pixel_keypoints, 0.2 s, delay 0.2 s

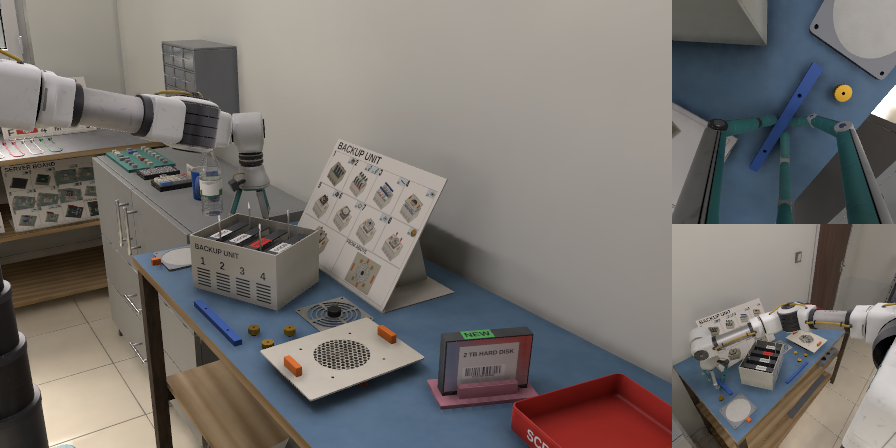R -203 45 1706, 2 95 31, -55 -25 79, 20, tips 0 -19 199, 12 9 198, -12 9 198. Base. Camera 1463, 1 -94 -35

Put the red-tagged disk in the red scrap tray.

R417433484425506482415498488t500497500i508502502m492503502
